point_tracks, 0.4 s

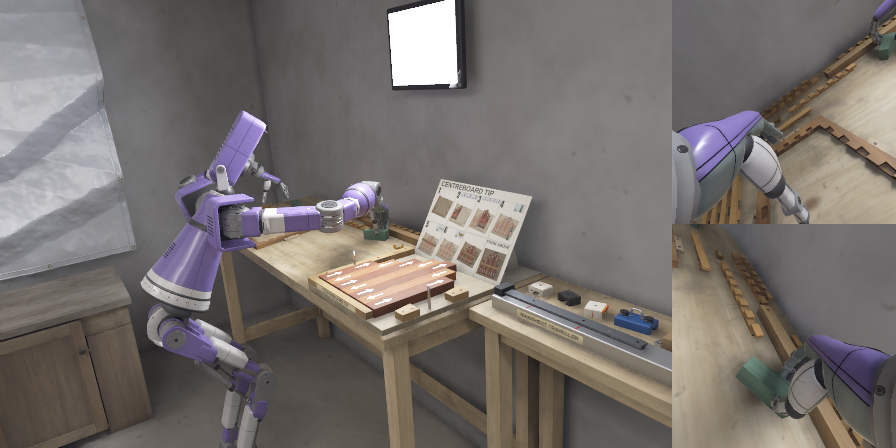R 177 24 2198, 10 95 28, 38 -30 88, 27, tips 16 27 124, 20 69 125, 4 69 125, -13 69 121. L -279 -115 2442, 10 95 28, -87 22 -45, 96, tips 15 12 123, 21 -106 124, 4 -106 125, -13 -107 122. Base. Camera 703, -10 -95 -28
0: (375.6, 200.8, 2.164)
1: (376.0, 230.7, 2.177)
2: (379.6, 227.1, 2.219)
3: (0.016, 0.027, 0.124)
4: (0.020, 0.069, 0.125)
5: (0.004, 0.069, 0.125)
6: (-0.013, 0.069, 0.121)
10: (270.7, 172.2, 2.408)
11: (262.5, 200.5, 2.416)
12: (285.7, 195.4, 2.468)
13: (0.015, 0.012, 0.123)
14: (0.021, -0.106, 0.124)
15: (0.004, -0.106, 0.125)
16: (-0.013, -0.107, 0.122)
base: (0.000, 0.000, 0.000)

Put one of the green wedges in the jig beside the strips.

0: (375.3, 197.2, 2.160)
1: (376.3, 226.6, 2.180)
2: (378.7, 224.2, 2.208)
3: (0.016, 0.054, 0.114)
4: (0.020, 0.052, 0.120)
5: (0.004, 0.061, 0.123)
6: (-0.012, 0.064, 0.120)
